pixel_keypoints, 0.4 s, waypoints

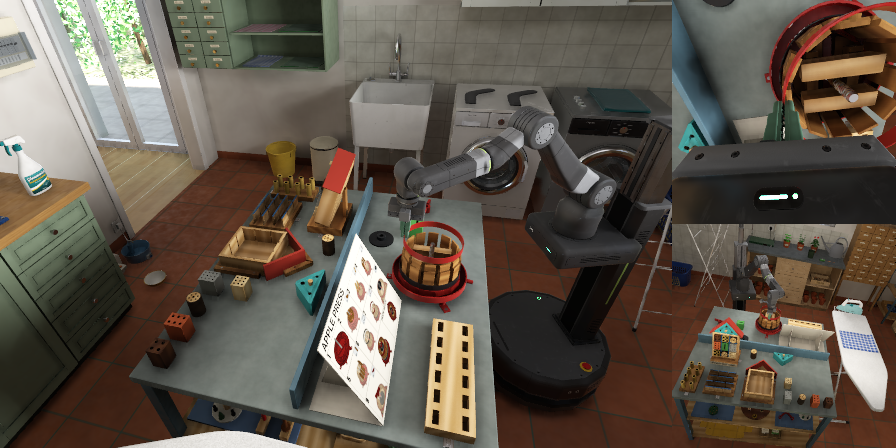R 224 30 1265, 4 80 60, 95 15 -27, 2. Base. Camera 979, -4 -81 -59

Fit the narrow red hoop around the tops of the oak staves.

R569469506565515503568516505 B500500500
